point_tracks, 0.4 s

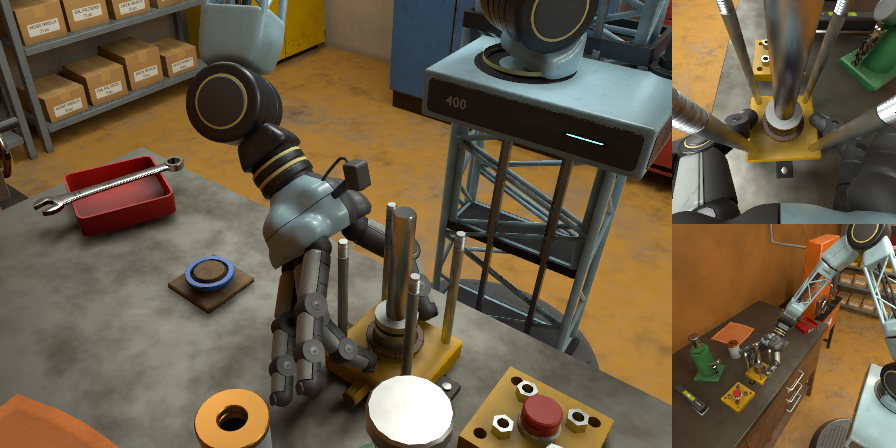R 54 103 626, 57 82 -8, -69 43 -59, 71, tips 0 -48 176, 30 124 157, 0 46 178, -30 125 157. Base. Camera 1398, 0 -81 -58
0: (321.0, 228.2, 0.635)
1: (416.1, 302.4, 0.653)
2: (359.1, 349.6, 0.599)
3: (0.000, -0.048, 0.176)
4: (0.030, 0.124, 0.157)
5: (0.000, 0.046, 0.178)
6: (-0.030, 0.125, 0.157)
base: (0.000, 0.000, 0.000)

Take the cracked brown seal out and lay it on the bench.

0: (322.1, 231.9, 0.636)
1: (412.2, 309.8, 0.649)
2: (365.9, 348.4, 0.605)
3: (0.000, -0.043, 0.175)
4: (0.030, 0.123, 0.158)
5: (0.000, 0.039, 0.177)
6: (-0.030, 0.123, 0.158)
